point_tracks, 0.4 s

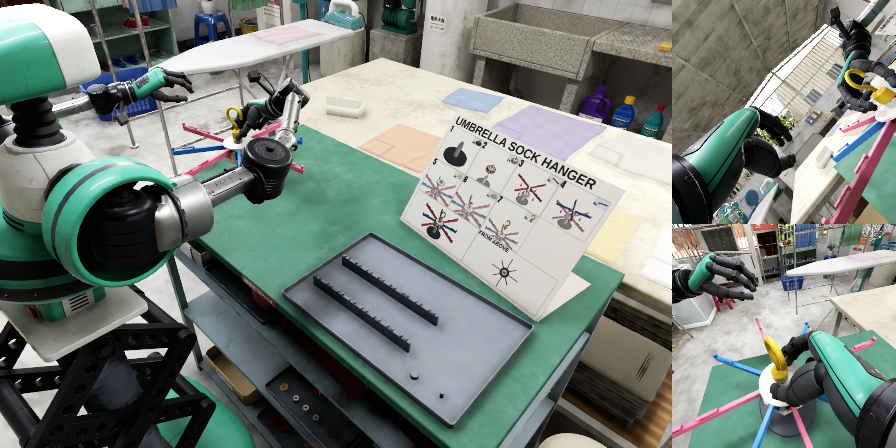R -269 -254 1279, -65 70 31, -27 -59 76, 37, tips 15 21 124, 24 73 125, 6 72 125, -10 40 66, -22 39 60. L -430 -374 1326, 67 9 74, -58 69 44, 18, tips 15 -30 125, 24 -63 125, 6 -63 125, -10 -40 66, -21 -39 60. Base. Camera 1578, 0 -80 -61
0: (263.6, 97.1, 1.242)
1: (238.7, 135.6, 1.257)
2: (236.4, 126.6, 1.300)
3: (0.015, 0.021, 0.124)
4: (0.024, 0.073, 0.125)
5: (0.006, 0.072, 0.125)
6: (-0.010, 0.040, 0.066)
7: (-0.022, 0.039, 0.060)
10: (144.2, 78.8, 1.237)
11: (182.0, 97.6, 1.334)
12: (187.8, 86.9, 1.318)
13: (0.015, -0.030, 0.125)
14: (0.024, -0.063, 0.125)
15: (0.006, -0.063, 0.125)
16: (-0.010, -0.040, 0.066)
17: (-0.021, -0.039, 0.060)
base: (0.000, 0.000, 0.000)

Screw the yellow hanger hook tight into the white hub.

0: (263.6, 97.1, 1.242)
1: (238.4, 134.7, 1.262)
2: (236.6, 127.4, 1.296)
3: (0.015, 0.026, 0.124)
4: (0.024, 0.067, 0.125)
5: (0.006, 0.065, 0.125)
7: (-0.021, 0.039, 0.060)
10: (144.2, 78.8, 1.237)
11: (182.0, 97.6, 1.334)
12: (187.8, 87.0, 1.318)
17: (-0.021, -0.039, 0.059)
